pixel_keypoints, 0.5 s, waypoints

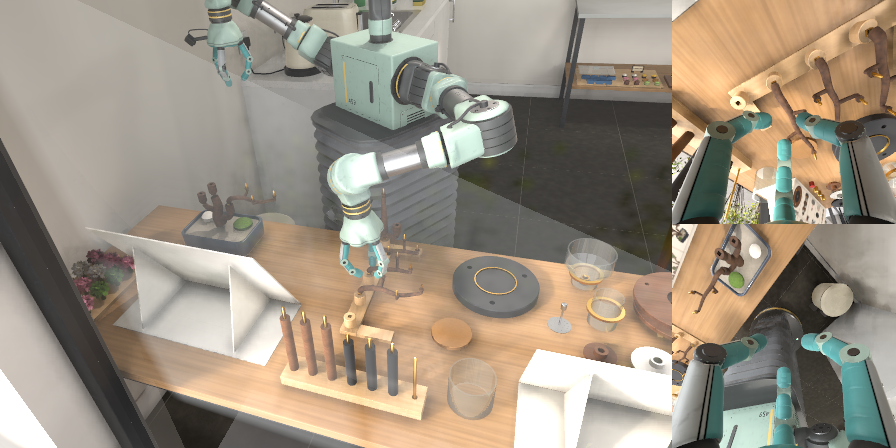R -289 -408 1362, 8 82 56, 16 -57 81, 46, tips 0 -31 147, 27 16 146, -27 15 147. L 75 99 1093, 20 83 53, 30 -56 77, 33, tips 0 25 147, 21 -12 146, -21 -12 147. Base. Camera 1577, -8 -82 -57

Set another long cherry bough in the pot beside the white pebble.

R387214500391287498400274503t500500500i500500500m500500500 L523531532535580532529607528t500499499i500500500m501500500 B500500500
